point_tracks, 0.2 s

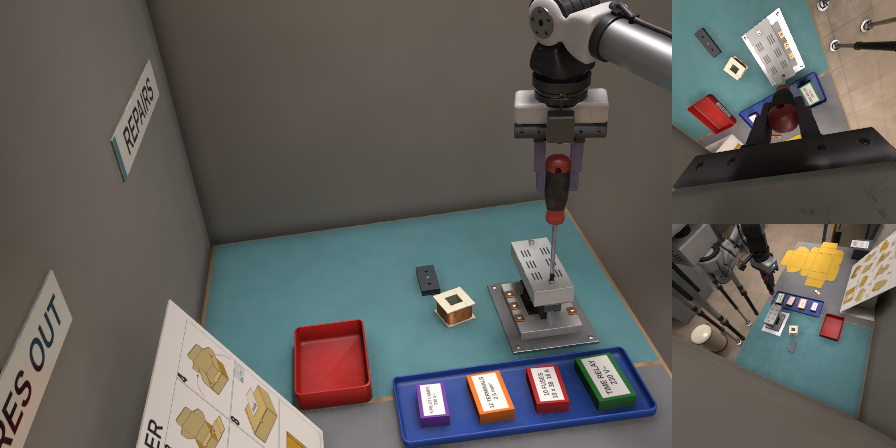R 296 -59 982, 13 83 54, 97 2 -26, 31. Base. Camera 785, -13 -84 -53
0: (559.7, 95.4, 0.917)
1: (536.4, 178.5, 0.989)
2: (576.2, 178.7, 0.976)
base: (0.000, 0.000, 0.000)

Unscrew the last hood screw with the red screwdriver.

0: (559.5, 92.8, 0.915)
1: (540.3, 174.7, 0.988)
2: (572.4, 178.0, 0.971)
